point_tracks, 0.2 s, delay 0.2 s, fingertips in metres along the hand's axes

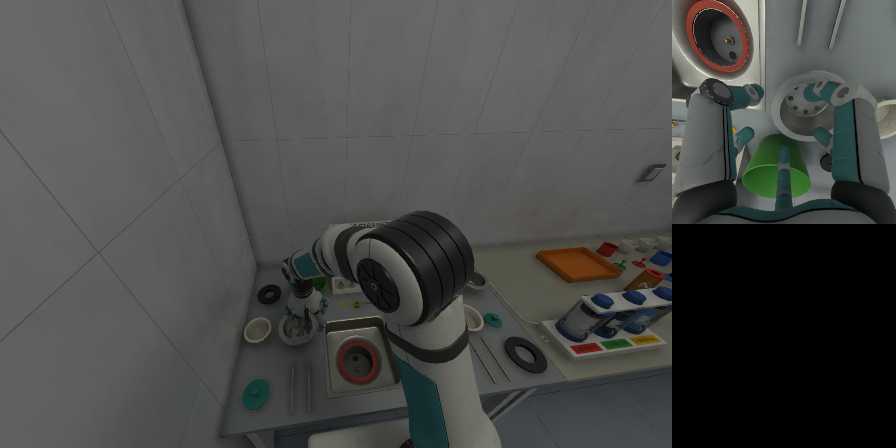R -91 317 752, 4 80 60, -75 -37 55, 83, tips 0 -50 147, 47 -15 146, 29 40 146, -29 40 147, -47 -15 146. Base. Camera 1648, 0 -82 -57
0: (303.4, 295.7, 0.681)
1: (318.9, 327.0, 0.724)
2: (297.9, 308.4, 0.781)
3 thumb: (0.000, -0.050, 0.147)
4 index: (0.047, -0.015, 0.146)
5 middle: (0.029, 0.040, 0.146)
6 ring: (-0.029, 0.040, 0.147)
7 little: (-0.047, -0.015, 0.146)
base: (0.000, 0.000, 0.000)

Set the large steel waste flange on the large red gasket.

0: (292.0, 293.7, 0.683)
1: (309.5, 330.3, 0.713)
2: (283.8, 304.2, 0.791)
3 thumb: (0.000, -0.068, 0.147)
4 index: (0.065, -0.021, 0.146)
5 middle: (0.040, 0.055, 0.146)
6 ring: (-0.040, 0.056, 0.147)
7 little: (-0.064, -0.021, 0.147)
